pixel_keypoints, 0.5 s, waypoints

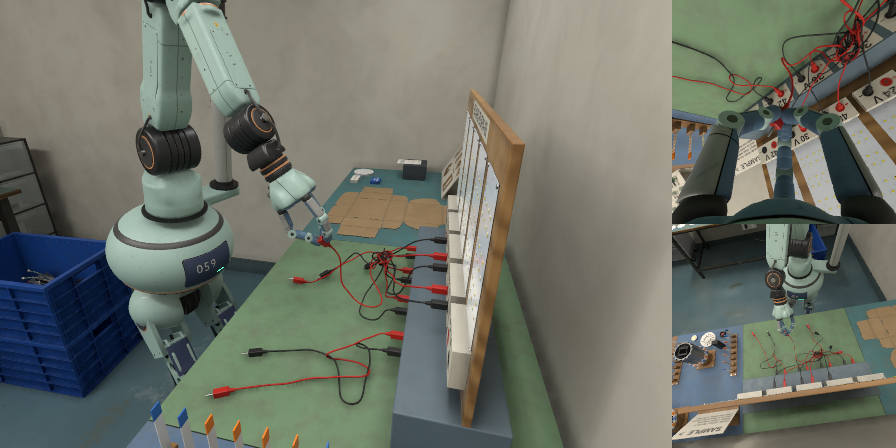R -28 25 774, 54 81 24, 84 -54 -4, 4, tips 0 -12 145, 4 3 143, -11 7 146. Base. Camera 556, -1 -92 -40

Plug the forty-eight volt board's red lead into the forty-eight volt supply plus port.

R448518464478578515485571513t498519488i499499499m521478480 B500500500
